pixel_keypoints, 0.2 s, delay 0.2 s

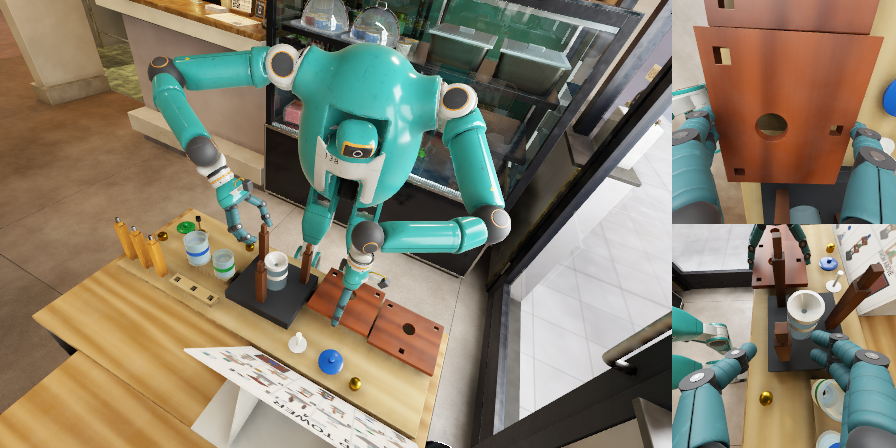R -204 15 820, 49 81 33, -42 55 -72, 60, tips 0 -39 146, 12 38 147, -12 38 147. L 32 199 832, -15 73 66, -44 55 -71, 126, tips 0 80 142, 12 -77 144, -12 -77 144. Base. Camera 751, 15 -73 -67

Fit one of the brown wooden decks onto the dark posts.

R376418469417463485394494463t500490500i500511500m500511500 L528529417506609424527553427t500476508i500518506m500517506 B500500500
